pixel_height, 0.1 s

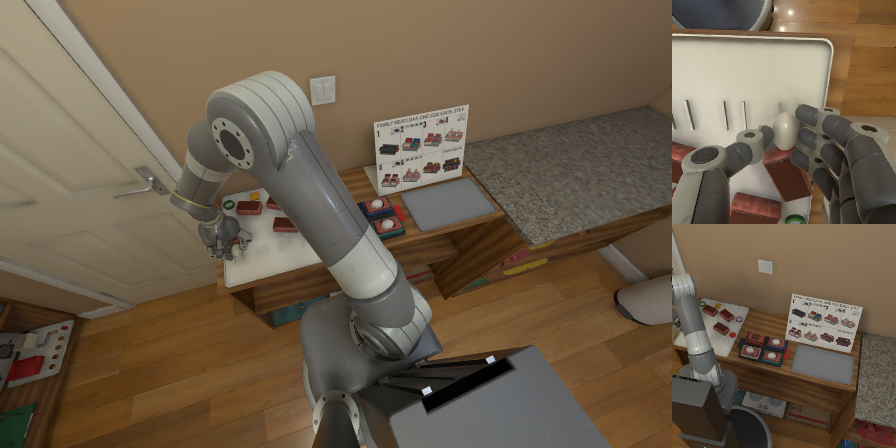R -352 723 372, 0 100 0, -96 0 -26, 26, tips 0 -23 175, 30 21 177, 0 26 179, -30 20 177. Base. Camera 790, 0 84 55, 100 0 0

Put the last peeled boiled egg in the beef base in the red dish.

R240241088500511500484t500507498i500499500m500490497r500499500 B500500500
